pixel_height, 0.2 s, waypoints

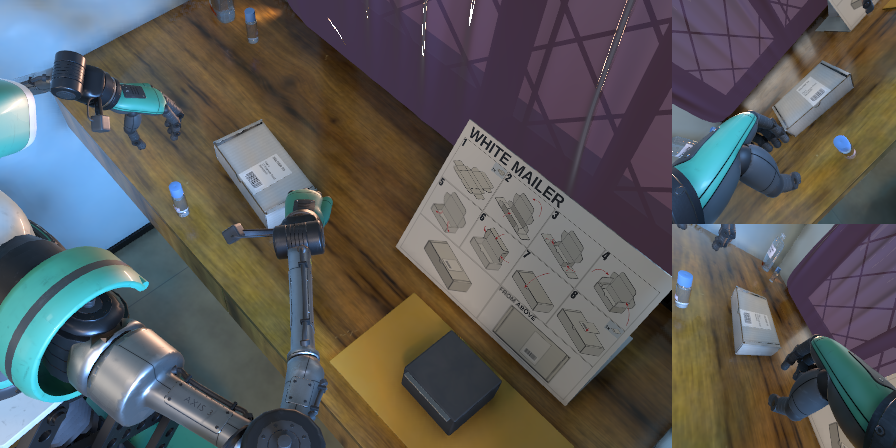R -63 1043 673, 1 99 15, 4 -15 99, 25, tips 15 19 124, 16 74 126, 6 44 74, -10 41 66, -22 39 60. L -341 1034 875, 0 100 0, -90 0 -44, 46, tips 15 -16 125, 21 -77 126, 4 -77 125, -12 -77 122, -27 -80 110. Base. Camera 1185, 0 84 55, 100 0 0

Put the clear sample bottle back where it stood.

done
